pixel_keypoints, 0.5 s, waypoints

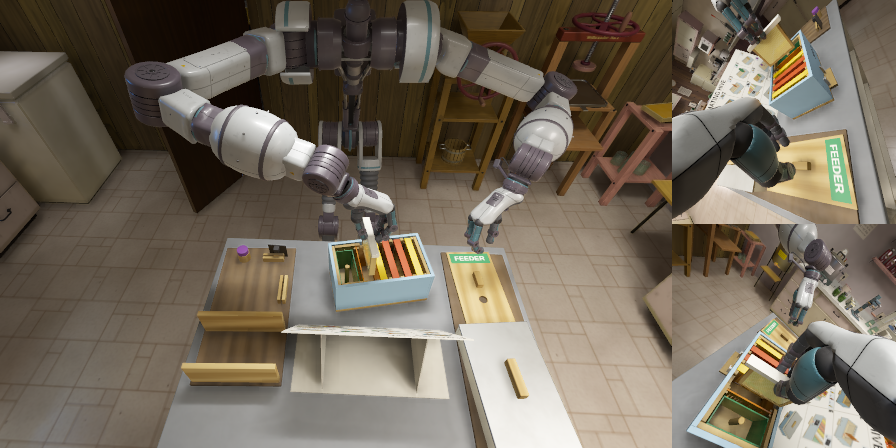R 92 24 942, 1 75 67, 99 -11 10, 14, tips 22 40 154, 31 75 156, 5 75 155. L 431 52 1046, 14 82 56, 88 -37 31, 31, tips 21 -32 153, 30 -84 155, 6 -84 154. Base. Camera 954, 0 -68 -73

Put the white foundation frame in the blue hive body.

R534484536528531540536530538t501516496i500492498m500493497 L649473500651521499640529501t500500500i500500500m500500500 B500500500
